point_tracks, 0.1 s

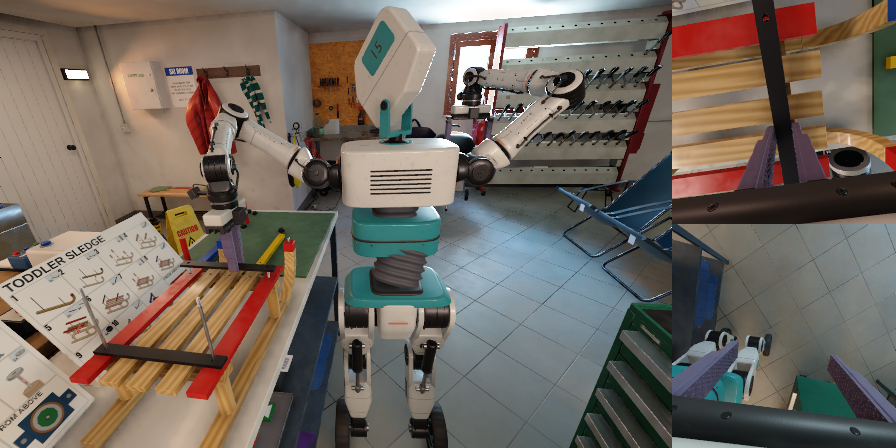R 497 -280 1174, 4 92 40, 100 -2 -6, 128. L -266 107 817, 4 92 40, 16 -40 90, 23. Base. Camera 602, -4 -92 -40
0: (468.5, 117.3, 1.126)
1: (444.7, 150.8, 1.179)
2: (484.2, 149.5, 1.170)
10: (227.2, 221.8, 0.769)
11: (239.0, 258.9, 0.836)
12: (231.7, 267.2, 0.798)
base: (0.000, 0.000, 0.000)

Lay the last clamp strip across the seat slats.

0: (468.5, 117.3, 1.126)
1: (444.7, 150.8, 1.179)
2: (484.2, 149.5, 1.169)
10: (227.4, 223.0, 0.770)
11: (237.3, 262.1, 0.827)
12: (233.9, 266.0, 0.809)
